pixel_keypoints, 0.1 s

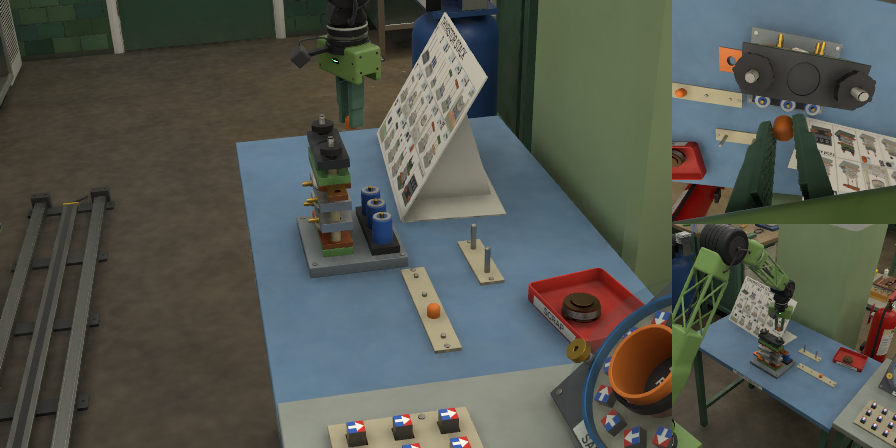R 25 -159 1522, 5 89 46, -54 -37 76, 19. Base. Camera 793, -5 -89 -46

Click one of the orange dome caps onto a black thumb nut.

R493211511500321515494316506 B500500500
